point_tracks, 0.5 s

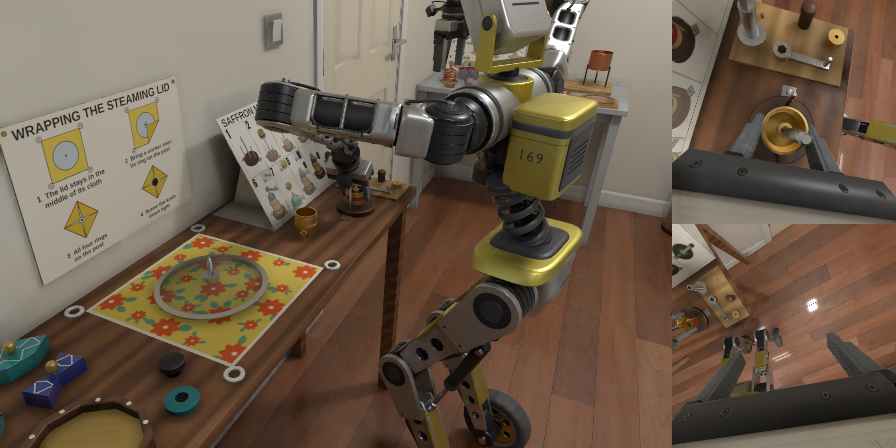R 316 -451 1488, -1 88 48, 64 -36 68, 110. L 53 -83 1405, 20 55 81, 90 22 -37, 53. Base. Camera 645, 1 -88 -48
0: (452.2, 17.6, 1.430)
1: (435.2, 66.6, 1.444)
2: (458.3, 59.5, 1.531)
10: (346.8, 162.9, 1.308)
11: (367.6, 194.7, 1.392)
12: (342.5, 189.3, 1.418)
base: (0.000, 0.000, 0.000)

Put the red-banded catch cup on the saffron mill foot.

0: (452.2, 17.7, 1.430)
1: (435.2, 66.7, 1.444)
2: (458.3, 59.6, 1.531)
10: (346.6, 166.7, 1.312)
11: (365.5, 197.8, 1.398)
12: (343.9, 193.1, 1.421)
